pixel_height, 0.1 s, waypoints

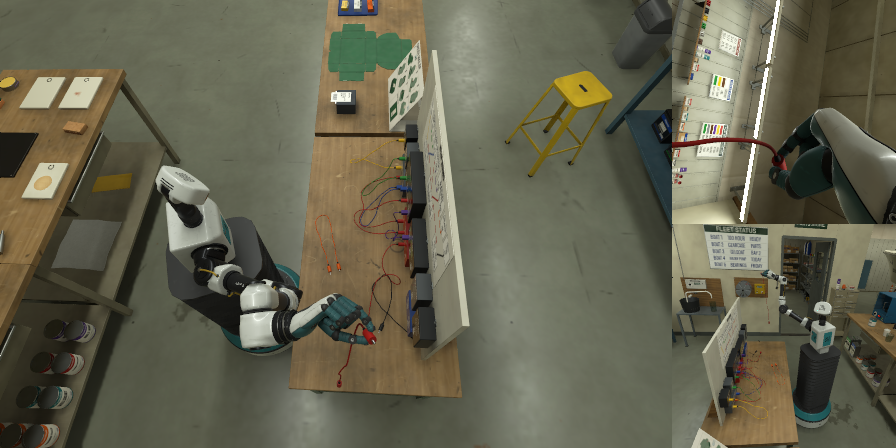R 22 693 136, 86 -5 -51, 42 -51 75, 5, tips 16 32 124, 16 58 125, 7 45 63, -10 44 56, -22 42 51. Base. Camera 1562, -4 88 47, 100 5 0

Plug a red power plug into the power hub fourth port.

R373333799482479521495t503530487i505472486m500500500r500500500l501500500
